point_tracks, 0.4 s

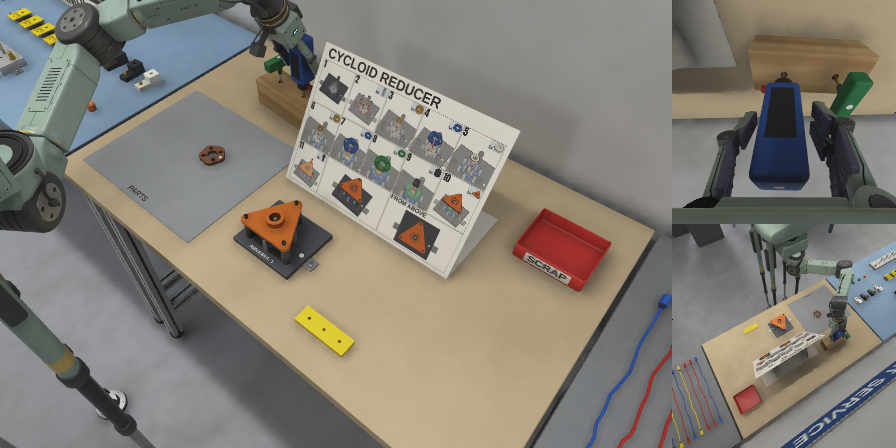R -74 -363 1170, 31 33 89, -73 -52 45, 66. Base. Camera 831, -2 -64 -77
0: (279.5, 23.7, 1.063)
1: (315.3, 67.0, 1.151)
2: (288.3, 52.3, 1.189)
base: (0.000, 0.000, 0.000)

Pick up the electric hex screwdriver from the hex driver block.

0: (279.7, 23.7, 1.063)
1: (307.8, 62.9, 1.161)
2: (295.7, 56.4, 1.179)
